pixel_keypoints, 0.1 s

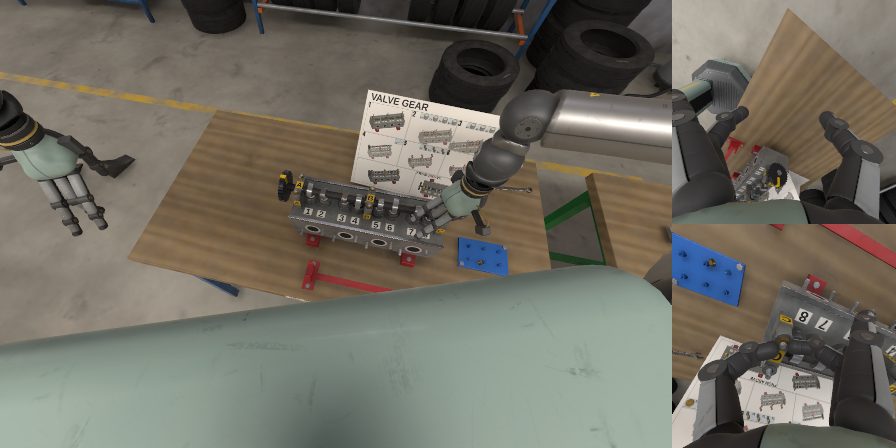R 282 -10 660, 0 44 90, -97 21 -11, 8, tips 0 -14 128, 23 85 143, 0 11 131, -23 80 144. L -505 -75 551, -1 44 90, -29 -86 42, 83, tips 0 52 145, 23 -102 130, 0 -49 146, -23 -102 129. Base. Camera 777, 0 -44 -90

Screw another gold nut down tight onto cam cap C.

R630454501616492499601493502t500499500i500503498m500501500r500504498 L207387500266416502261478497t500500500i500500500m500500500r500501501 B500500500
